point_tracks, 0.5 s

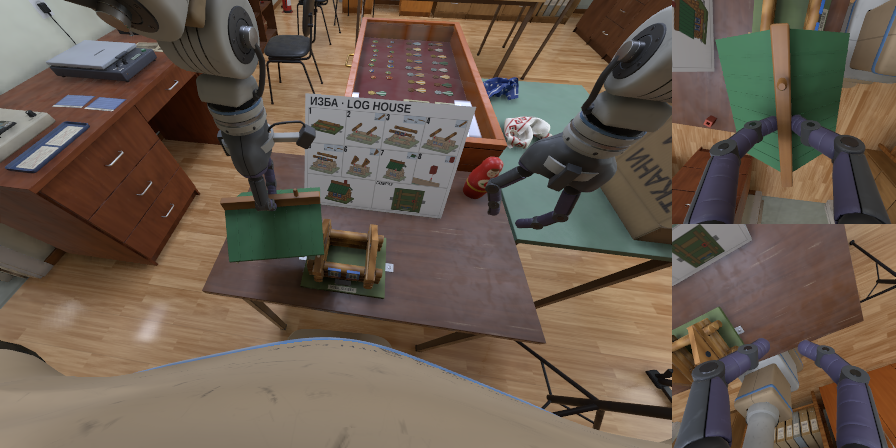R 298 -15 395, 0 54 84, 82 48 -31, 28, tips 0 -23 146, 0 22 146. L -114 -45 405, 0 54 84, 9 84 -54, 8, tips 0 13 145, 0 -11 146. Base. Head 5 57. Camera 579, 0 -54 -84
0: (567.8, 160.0, 0.295)
1: (494.0, 207.6, 0.403)
2: (523.7, 220.8, 0.388)
3: (0.000, -0.023, 0.146)
4: (0.000, 0.022, 0.146)
10: (248.9, 139.6, 0.305)
11: (269.8, 203.6, 0.398)
12: (270.9, 191.3, 0.413)
13: (0.000, 0.013, 0.145)
14: (0.000, -0.011, 0.146)
base: (0.000, 0.000, 0.000)
head: (0.088, 0.995)

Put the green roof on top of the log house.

0: (569.9, 160.7, 0.295)
1: (495.3, 208.1, 0.403)
2: (525.0, 221.3, 0.388)
10: (250.6, 139.5, 0.304)
11: (271.2, 201.9, 0.399)
12: (271.9, 193.0, 0.410)
13: (0.000, -0.005, 0.137)
14: (0.000, 0.014, 0.132)
base: (-0.002, -0.033, -0.212)
